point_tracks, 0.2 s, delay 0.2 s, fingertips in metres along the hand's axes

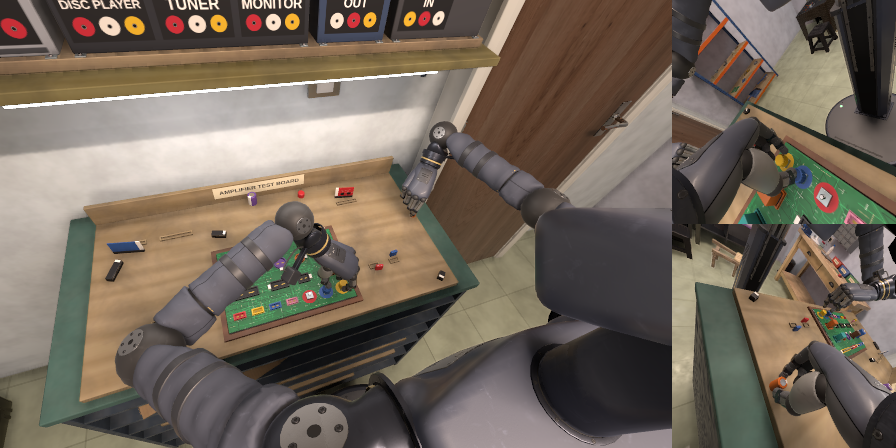R 233 -43 950, -11 61 78, -46 67 -58, 4, tips 15 34 124, 16 62 125, 7 43 69, -10 40 60, -21 40 54. L 1 144 744, -11 60 79, -98 -20 2, 12, tips 15 -28 124, 15 -67 125, 6 -43 71, -10 -40 64, -22 -39 57. Camera 739, 11 -61 -78
0: (426.8, 179.4, 0.856)
1: (414.7, 205.9, 0.957)
2: (412.1, 211.0, 0.943)
3 thumb: (0.015, 0.034, 0.124)
4 index: (0.016, 0.062, 0.125)
5 middle: (0.007, 0.043, 0.069)
6 ring: (-0.010, 0.040, 0.060)
7 little: (-0.021, 0.040, 0.054)
10: (342.0, 258.2, 0.649)
11: (328.9, 283.6, 0.744)
12: (342.4, 286.3, 0.744)
13 thumb: (0.015, -0.028, 0.124)
14 index: (0.015, -0.067, 0.125)
15 middle: (0.006, -0.043, 0.071)
16 ring: (-0.010, -0.040, 0.064)
17 little: (-0.022, -0.039, 0.057)

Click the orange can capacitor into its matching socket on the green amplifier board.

0: (426.6, 179.3, 0.857)
1: (414.3, 206.3, 0.957)
2: (412.1, 210.6, 0.945)
3 thumb: (0.016, 0.045, 0.120)
4 index: (0.017, 0.052, 0.122)
5 middle: (0.007, 0.043, 0.065)
6 ring: (-0.010, 0.041, 0.057)
7 little: (-0.021, 0.041, 0.052)
10: (340.9, 263.2, 0.665)
11: (327.9, 287.7, 0.759)
12: (341.7, 290.5, 0.759)
13 thumb: (0.015, -0.027, 0.124)
14 index: (0.015, -0.066, 0.125)
15 middle: (0.006, -0.043, 0.074)
16 ring: (-0.010, -0.040, 0.066)
17 little: (-0.021, -0.039, 0.059)
